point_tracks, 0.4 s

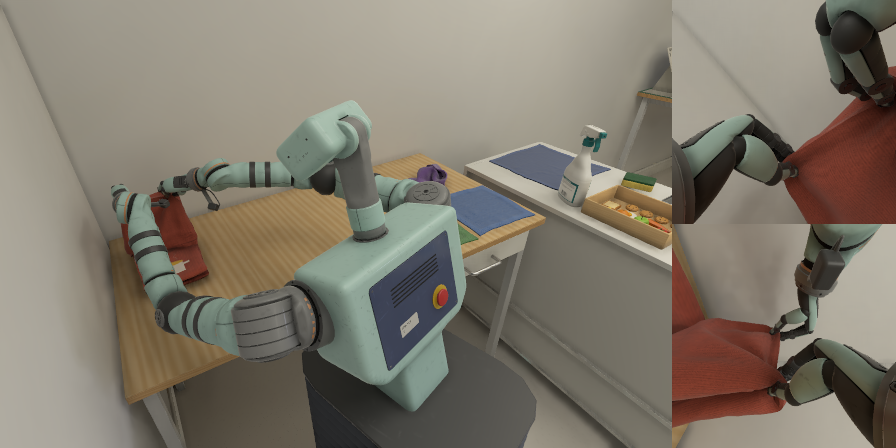R -486 -88 1145, -51 22 83, -86 -7 -51, 1, tips 14 30 105, 18 43 106, 7 44 106. L -597 -55 1110, -36 37 86, 59 80 -10, 2, tips 9 -27 105, 18 -40 105, 3 -43 107. Base. Camera 1523, -4 -84 -55
0: (175.9, 180.4, 1.046)
1: (172.6, 193.4, 1.151)
2: (164.8, 192.6, 1.140)
3: (0.014, 0.030, 0.105)
4: (0.018, 0.043, 0.106)
5: (0.007, 0.044, 0.106)
10: (119.5, 184.4, 1.007)
11: (126.4, 206.9, 1.109)
12: (122.1, 200.6, 1.111)
13: (0.009, -0.027, 0.105)
14: (0.018, -0.040, 0.105)
15: (0.003, -0.043, 0.107)
base: (0.000, 0.000, 0.000)

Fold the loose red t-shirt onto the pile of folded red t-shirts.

0: (174.7, 176.1, 1.041)
1: (170.1, 187.2, 1.146)
2: (162.8, 186.3, 1.135)
3: (0.017, 0.064, 0.085)
4: (0.015, 0.019, 0.092)
5: (0.004, 0.033, 0.099)
10: (117.4, 179.1, 1.001)
11: (124.0, 200.7, 1.104)
12: (120.1, 195.0, 1.105)
13: (0.017, -0.064, 0.086)
14: (0.014, -0.017, 0.091)
15: (0.005, -0.026, 0.097)
